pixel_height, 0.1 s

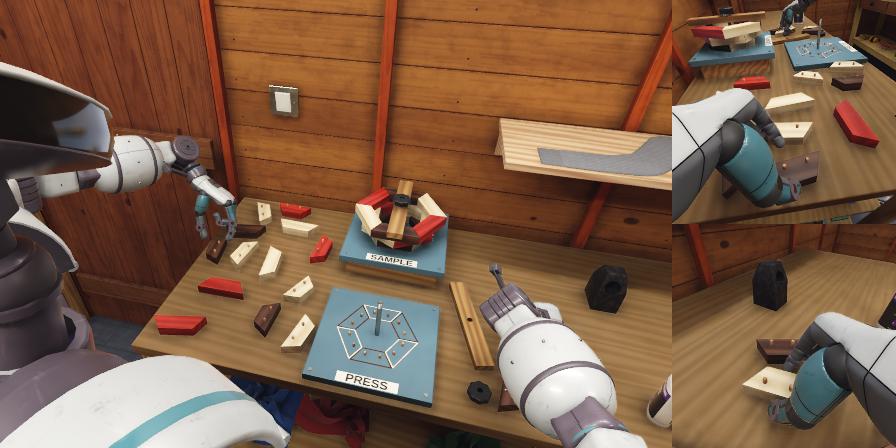R 458 816 696, 1 89 46, 100 0 -1, 26, tips 21 26 153, 22 90 155, 9 54 93. L -334 781 999, -5 89 -45, -99 0 11, 32, tips 22 -22 153, 22 -94 155, 9 -54 93. Base. Camera 839, 1 60 80, 100 -1 0

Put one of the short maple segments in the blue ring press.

R521326022500500500494t500503500i501495500m500500500 L216233057500500500499t500500500i500499500m501500500 B500500500
